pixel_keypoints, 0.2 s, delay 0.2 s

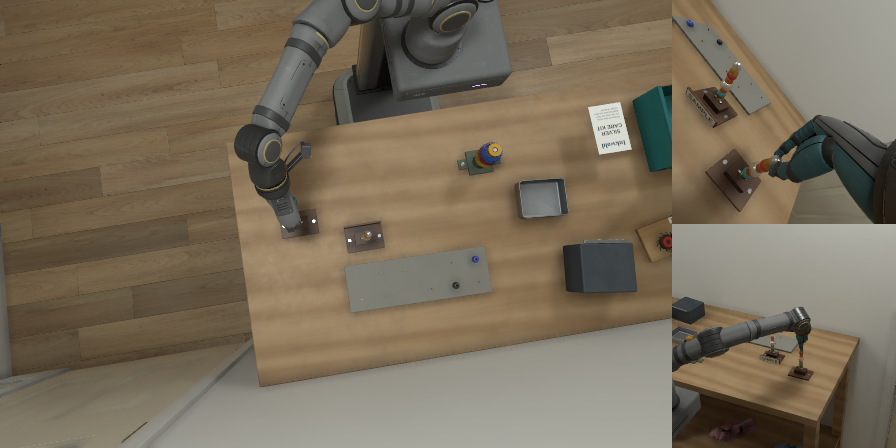R -90 -14 884, 0 10 99, 27 96 -10, 3, tips 10 28 106, 14 49 106, 6 38 58. Base. Camera 1011, 0 -11 -99

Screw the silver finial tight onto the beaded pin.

R450477500455479500458498500t503496500i498505500m500500499 B500500500
